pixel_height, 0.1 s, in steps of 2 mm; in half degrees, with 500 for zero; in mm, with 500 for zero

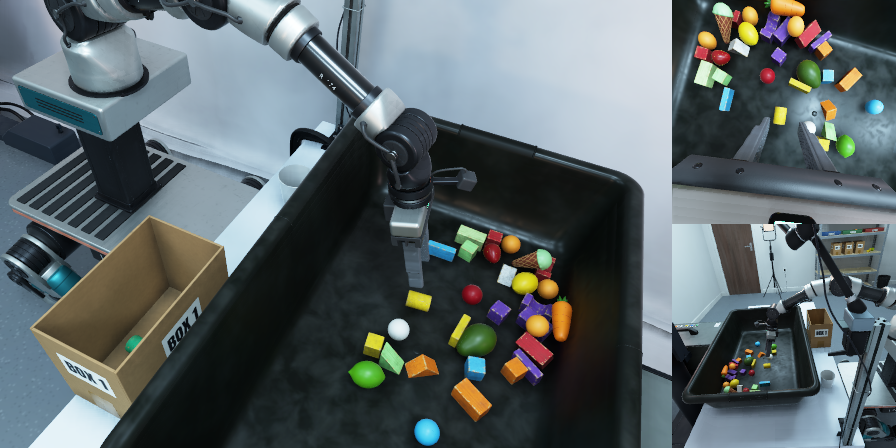R 193 699 573, 24 97 -7, -29 0 -96, 52. Camera 1376, 4 72 69, 100 -6 0

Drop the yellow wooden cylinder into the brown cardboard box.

R425275324499499498500
